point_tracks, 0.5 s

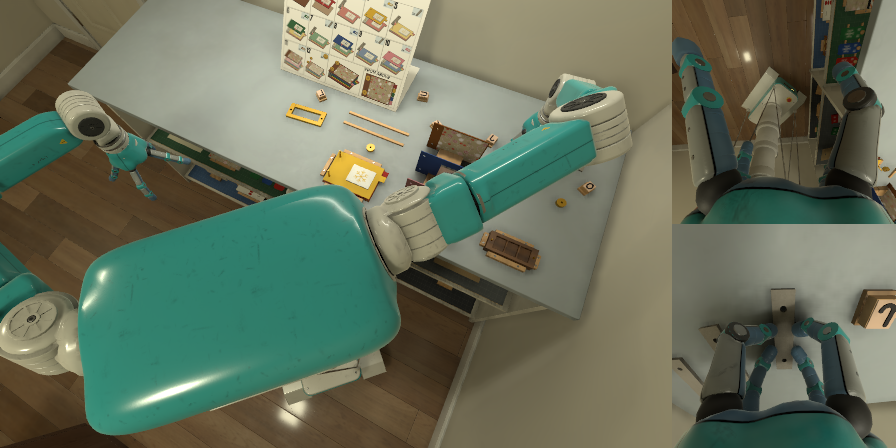R 539 -219 930, 6 35 93, -6 -93 35, 26, tips 0 -19 122, 20 0 122, 0 21 123, -20 0 123. L -456 -129 809, 7 34 94, -21 -91 35, 124, tips 0 69 123, 93 0 111, 0 -69 123, -95 0 110. Base. Camera 845, -6 -34 -94
0: (547.0, 118.9, 0.818)
1: (526.3, 153.2, 0.922)
2: (521.9, 139.4, 0.938)
3: (0.000, -0.019, 0.122)
4: (0.020, 0.000, 0.122)
5: (0.000, 0.021, 0.123)
6: (-0.020, 0.000, 0.123)
10: (117.4, 143.3, 0.697)
11: (150.5, 146.7, 0.834)
12: (151.2, 196.7, 0.784)
13: (0.000, 0.069, 0.123)
14: (0.093, 0.000, 0.111)
15: (0.000, -0.069, 0.123)
16: (-0.095, 0.000, 0.110)
base: (0.000, 0.000, 0.000)

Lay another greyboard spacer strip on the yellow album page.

0: (553.1, 109.2, 0.783)
1: (530.2, 143.7, 0.889)
2: (527.0, 134.0, 0.900)
3: (0.000, -0.012, 0.119)
4: (0.010, 0.000, 0.118)
5: (0.000, 0.009, 0.118)
6: (-0.007, 0.000, 0.117)
10: (117.5, 143.2, 0.697)
11: (150.6, 146.7, 0.834)
12: (151.2, 196.5, 0.784)
13: (0.000, 0.068, 0.123)
14: (0.097, 0.000, 0.108)
16: (-0.097, 0.000, 0.108)
